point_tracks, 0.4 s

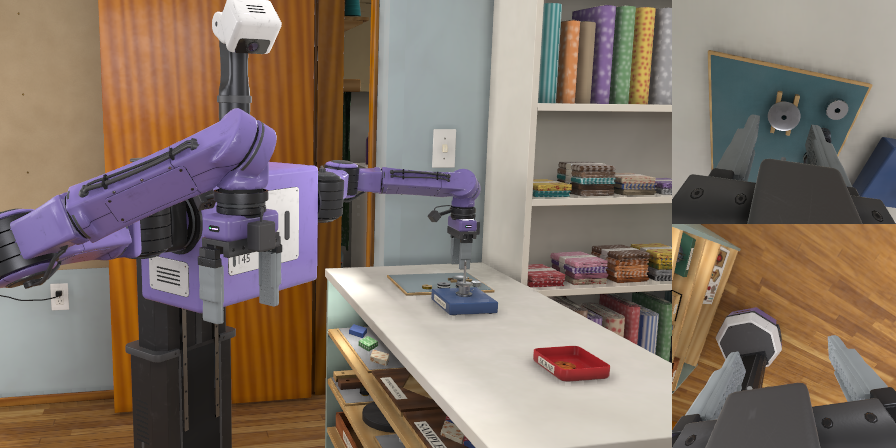R -124 106 985, -1 98 17, -61 13 -79, 94. L 338 104 2033, -2 99 17, 20 17 -97, 54. Base. Camera 506, 1 -99 -17
0: (240.4, 213.2, 0.965)
1: (270.4, 294.2, 1.030)
2: (209.4, 312.7, 0.941)
10: (461.3, 217.8, 2.013)
11: (464.2, 264.4, 1.997)
12: (454.5, 258.5, 2.068)
base: (0.000, 0.000, 0.000)

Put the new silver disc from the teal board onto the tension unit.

0: (240.2, 213.6, 0.964)
1: (270.2, 294.6, 1.030)
2: (209.2, 313.1, 0.940)
10: (460.6, 223.7, 2.018)
11: (463.5, 270.2, 2.003)
12: (453.9, 264.0, 2.074)
